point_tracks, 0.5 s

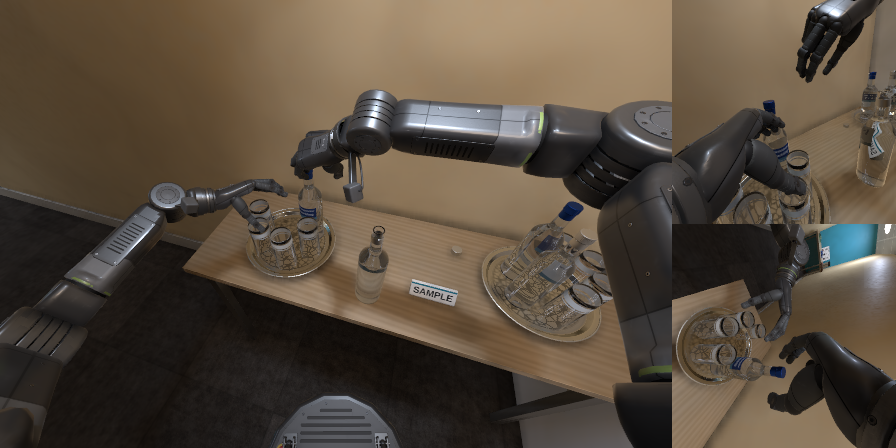R -35 -114 575, 8 16 98, -99 -11 10, 56, tips 15 11 124, 24 82 125, 6 82 125, -10 40 66, -22 39 60. L -167 -36 652, 69 50 52, -48 86 -18, 92, tips 15 7 124, 22 -100 125, 4 -101 126, -12 -100 121, -27 -99 105. Base. Head 0 47. Camera 700, 0 -68 -73
0: (310.8, 149.5, 0.457)
1: (336.3, 174.5, 0.571)
2: (303.6, 171.5, 0.578)
3: (0.015, 0.011, 0.124)
4: (0.024, 0.082, 0.125)
5: (0.006, 0.082, 0.125)
6: (-0.010, 0.040, 0.066)
7: (-0.022, 0.039, 0.060)
10: (228.5, 182.2, 0.589)
11: (259.0, 227.9, 0.642)
12: (282.0, 191.2, 0.662)
13: (0.015, 0.007, 0.124)
14: (0.022, -0.100, 0.125)
15: (0.004, -0.101, 0.126)
16: (-0.012, -0.100, 0.121)
17: (-0.027, -0.099, 0.105)
base: (0.000, 0.000, 0.000)
head: (-0.001, 0.821)

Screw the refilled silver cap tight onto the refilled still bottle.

0: (309.9, 148.6, 0.466)
1: (335.4, 173.8, 0.580)
2: (303.0, 170.9, 0.587)
5: (0.006, 0.082, 0.126)
10: (229.2, 181.5, 0.599)
11: (259.2, 226.9, 0.650)
12: (282.0, 190.5, 0.671)
14: (0.021, -0.099, 0.125)
15: (0.004, -0.101, 0.125)
17: (-0.028, -0.100, 0.104)
base: (0.004, 0.001, 0.001)
head: (0.000, 0.820)
